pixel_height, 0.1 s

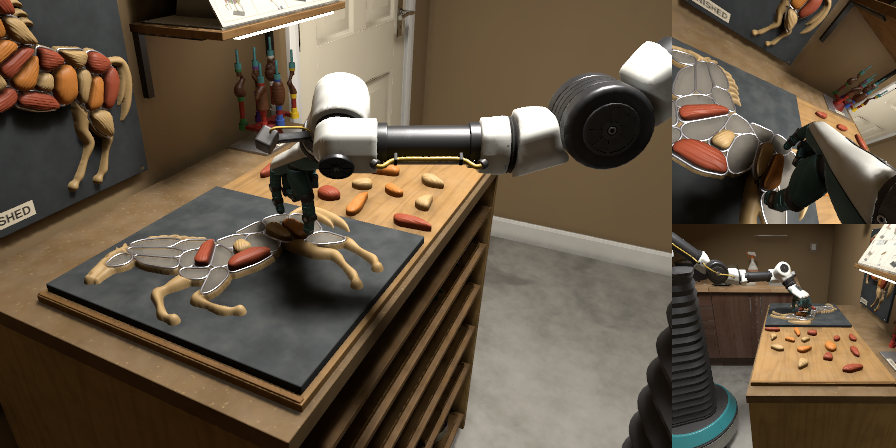R -72 406 783, -1 100 0, -59 0 81, 45, tips 15 6 125, 15 88 125, 7 44 74, -10 40 66, -21 39 60. Base. Camera 471, -1 47 88, 100 1 0

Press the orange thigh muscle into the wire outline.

R293222053500500500501t500500500i500500500m500500500r500500500l500500500 B500500500
